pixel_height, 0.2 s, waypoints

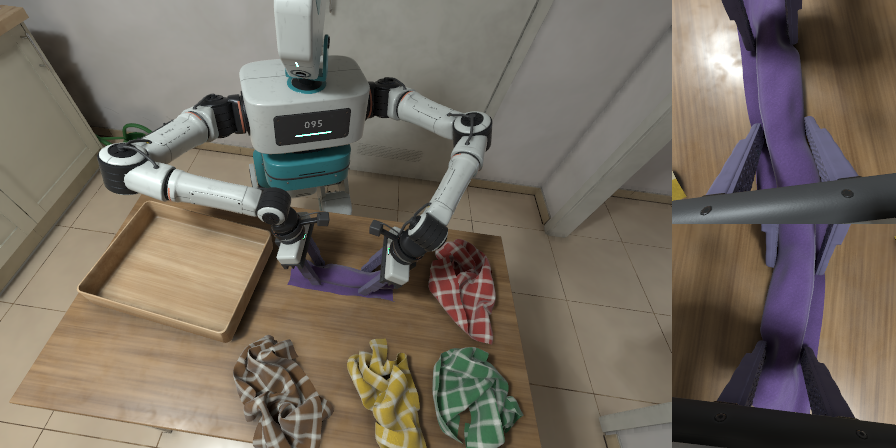R -2 784 424, 36 93 -6, -16 -1 -99, 46. L 123 783 404, -36 93 6, 16 0 99, 54. Base. Camera 800, 5 80 59, 100 -6 0

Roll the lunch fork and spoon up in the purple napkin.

R316272014502500500504 L365280014500500499505 B500500500
